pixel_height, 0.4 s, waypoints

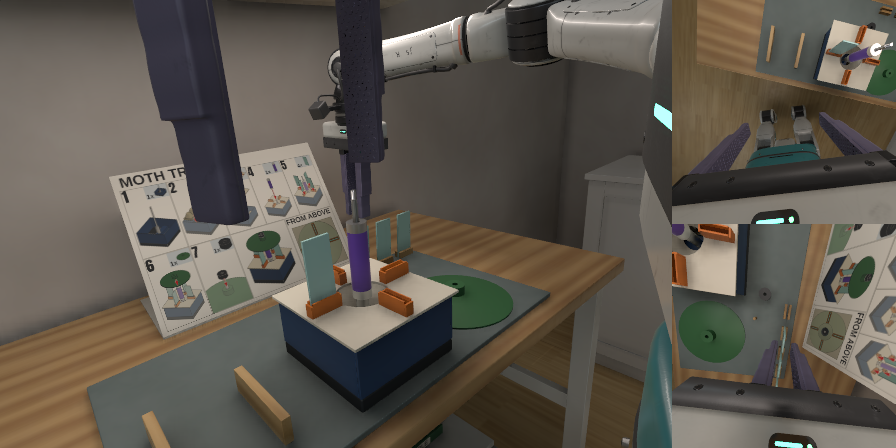R 22 215 752, -3 100 3, -62 -4 78, 24. L -18 35 228, 0 100 0, 52 0 85, 128. Camera 364, -3 30 95, 100 10 0

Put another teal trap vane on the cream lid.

R360237088502499501500 L309163328
